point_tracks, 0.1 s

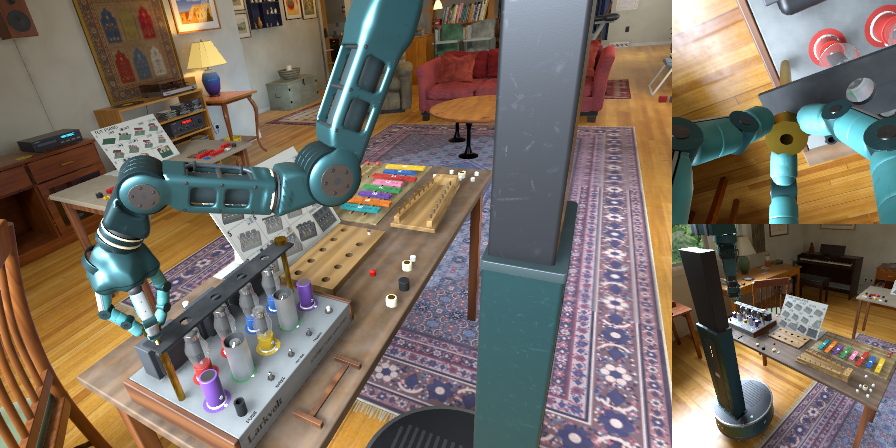R -299 163 647, 13 88 46, 98 -18 7, 20, tips 0 -16 152, 16 9 152, -18 10 152. Base. Camera 627, -12 -88 -45
0: (120.6, 262.1, 0.592)
1: (135.3, 327.3, 0.646)
2: (160.8, 322.4, 0.649)
3: (0.000, -0.016, 0.152)
4: (0.016, 0.009, 0.152)
5: (-0.018, 0.010, 0.152)
base: (0.000, 0.000, 0.000)

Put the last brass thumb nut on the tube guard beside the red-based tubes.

0: (122.7, 265.4, 0.596)
1: (141.9, 329.1, 0.649)
2: (158.0, 326.0, 0.651)
3: (-0.001, -0.003, 0.146)
4: (-0.004, 0.002, 0.142)
5: (0.002, -0.003, 0.139)
